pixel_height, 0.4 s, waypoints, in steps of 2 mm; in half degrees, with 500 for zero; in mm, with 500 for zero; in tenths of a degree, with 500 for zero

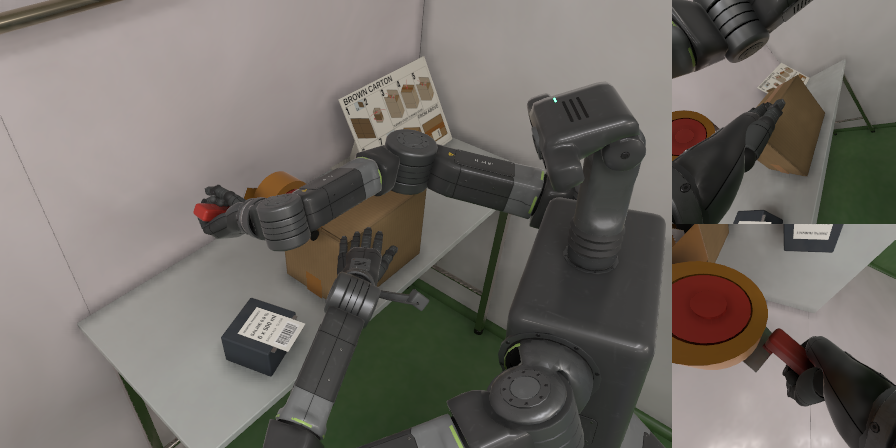R -223 581 800, -52 -21 83, -45 89 -5, 0, tips -1 48 117, 21 36 81, 7 37 72, -8 32 68, -19 31 77. L 51 762 736, 5 92 38, -12 38 -92, 29, tips 56 -104 75, 27 -143 97, 4 -153 102, -17 -141 102, -40 -123 85. Base. Camera 1705, -1 64 77, 100 2 0

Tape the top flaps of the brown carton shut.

R220183565502500497500t505516494i500497496m499499497r499500496l503498491 L369283472500500500499t500500500i500501500m500500500r499497496l500500500 B500500500
